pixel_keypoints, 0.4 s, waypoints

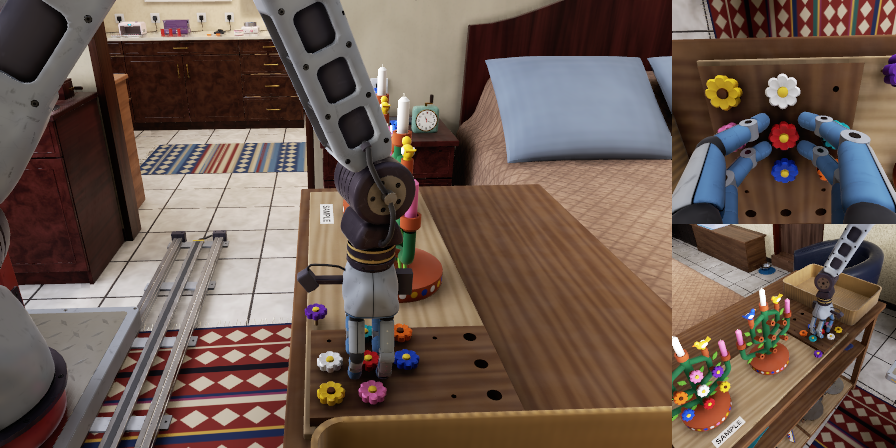R 42 180 719, 0 90 43, -4 -43 90, 31, tips 18 -23 146, 18 24 147, -18 23 147, -18 -23 146. Base. Camera 512, -1 -91 -42

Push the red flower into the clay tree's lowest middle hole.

R533584500531707514529686487t500510500i500489500m500491500r500510500 B500500500
